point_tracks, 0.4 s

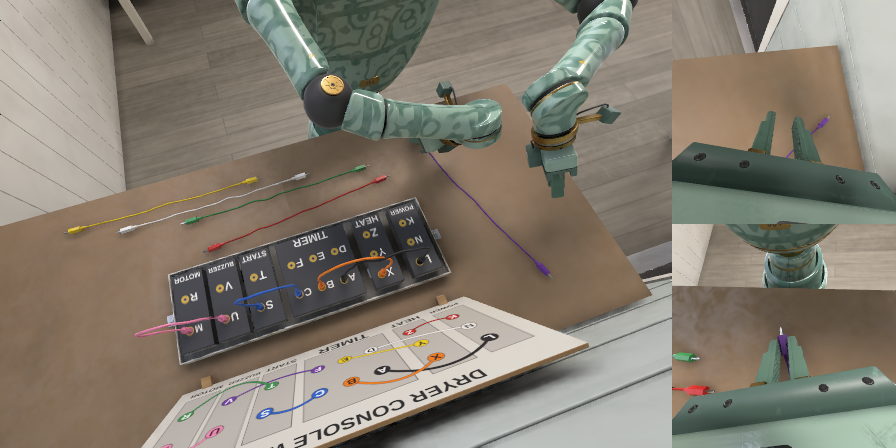R 204 -221 801, -33 -14 93, 81 -54 21, 13. L 456 -79 660, 45 63 63, -20 76 -62, 24. Base. Camera 1534, -2 -37 -93
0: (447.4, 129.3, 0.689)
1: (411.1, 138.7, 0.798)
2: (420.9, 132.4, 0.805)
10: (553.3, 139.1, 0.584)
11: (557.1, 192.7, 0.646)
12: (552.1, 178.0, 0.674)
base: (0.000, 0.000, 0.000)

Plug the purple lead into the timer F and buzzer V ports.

0: (447.4, 129.4, 0.689)
1: (412.9, 137.5, 0.799)
2: (419.0, 133.6, 0.803)
10: (558.1, 186.4, 0.609)
11: (556.0, 245.6, 0.642)
12: (561.0, 234.8, 0.669)
